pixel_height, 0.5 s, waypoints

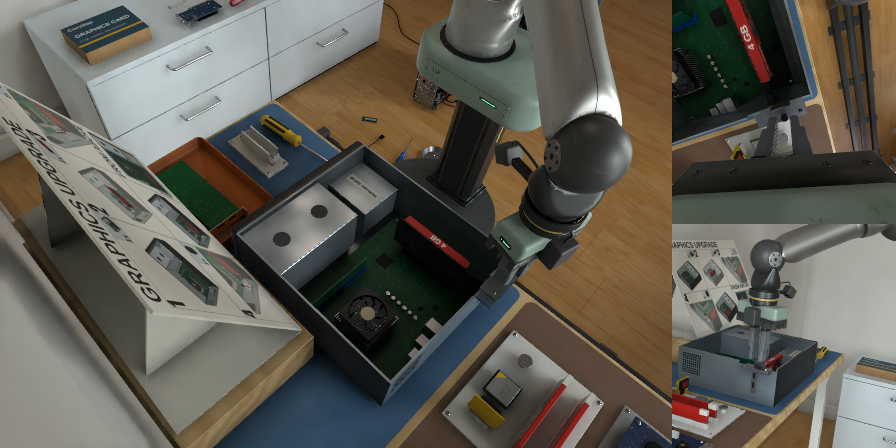R 265 569 342, 0 100 0, 87 0 50, 16. Camera 693, 4 81 59, 100 -5 0

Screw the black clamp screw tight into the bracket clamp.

R506276107500433500500
